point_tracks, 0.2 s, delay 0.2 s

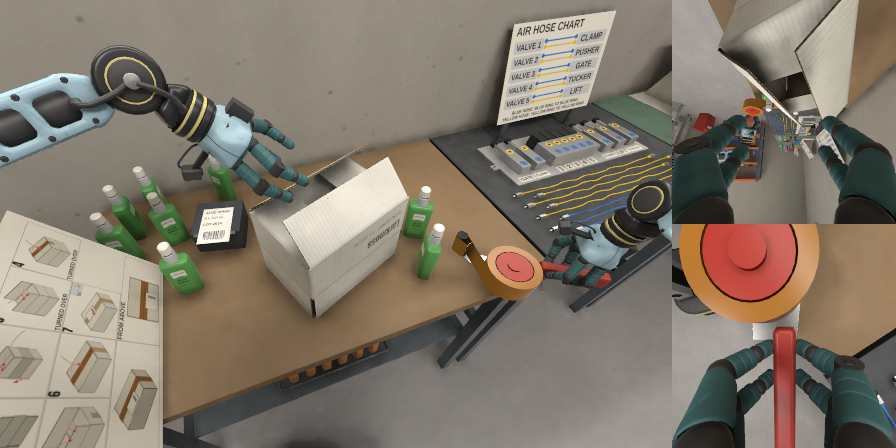R 478 101 650, -20 60 77, 26 -73 63, 15, tips 19 -15 131, 19 17 131, -19 17 131, -19 -15 130. L -80 -89 482, 67 31 67, -30 -72 63, 79, tips 18 48 131, 19 -48 131, -19 -48 131, -19 47 131. Base. Head 0 49. Camera 649, 0 -66 -75
0: (607.6, 238.7, 0.557)
1: (559.3, 277.0, 0.639)
2: (556.0, 263.4, 0.661)
3: (0.019, -0.015, 0.131)
4: (0.019, 0.017, 0.131)
5: (-0.019, 0.017, 0.131)
6: (-0.019, -0.015, 0.130)
10: (213.9, 127.8, 0.402)
11: (279.3, 149.4, 0.513)
12: (291.5, 187.0, 0.451)
13: (0.018, 0.048, 0.131)
14: (0.019, -0.048, 0.131)
15: (-0.019, -0.048, 0.131)
16: (-0.019, 0.047, 0.131)
base: (0.000, 0.000, 0.000)
head: (0.001, 0.851)

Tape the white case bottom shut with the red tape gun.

0: (616.3, 235.2, 0.548)
1: (563.7, 270.5, 0.635)
2: (561.3, 262.5, 0.648)
3: (0.019, 0.007, 0.120)
4: (0.019, -0.016, 0.112)
5: (-0.019, -0.015, 0.113)
6: (-0.019, 0.015, 0.114)
10: (215.3, 130.7, 0.405)
11: (280.0, 151.3, 0.517)
12: (292.2, 189.3, 0.454)
15: (-0.019, -0.049, 0.131)
16: (-0.019, 0.048, 0.131)
head: (-0.001, 0.850)
